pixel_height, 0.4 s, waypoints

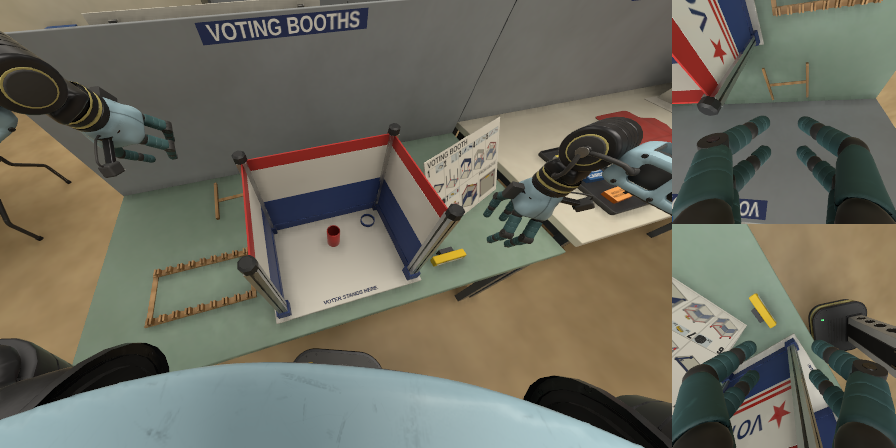R 372 430 279, -7 100 -1, -26 -3 -96, 56, tips 18 -36 131, 19 36 131, -19 36 131, -19 -36 131. L -368 298 389, -4 85 52, -99 5 -16, 28, tips 18 22 131, 19 -22 132, -19 -22 131, -19 22 131. Base. Camera 730, 0 83 56, 100 0 0

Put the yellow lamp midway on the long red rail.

R467242137503455495501m500500500r500500500 L157147432500500500499t500501500i500500500m500500500r500500500 B500500500
